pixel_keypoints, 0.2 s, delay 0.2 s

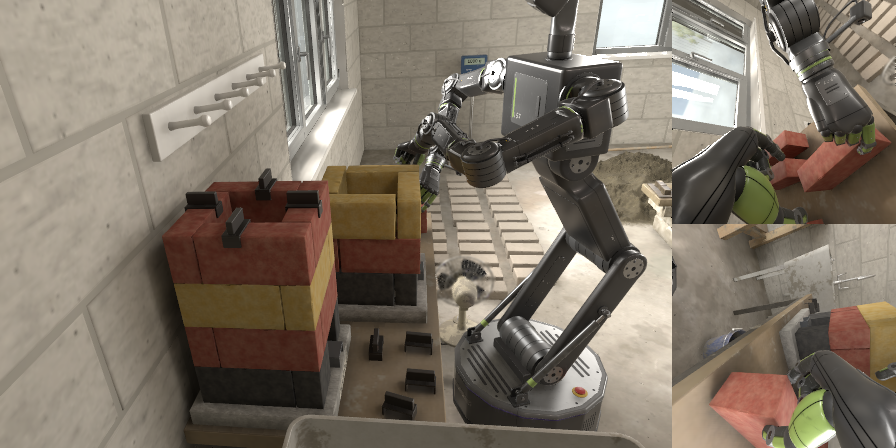R 279 -58 1709, -54 78 32, 7 42 -90, 32, tips 17 15 125, 16 78 126, 6 44 63, -10 43 56, -22 42 51. L 220 -153 1595, -35 86 37, 13 43 -89, 42, tips 15 -8 124, 15 -86 125, 6 -43 75, -9 -40 66, -21 -39 59. Base. Camera 813, -7 -89 -44

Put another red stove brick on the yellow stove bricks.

R600430500578469496581476504t498531492i502469492m500500500r500500500l500500500 L568402550554456548550444551t500500500i500500500m500500500l500500501 B500500500
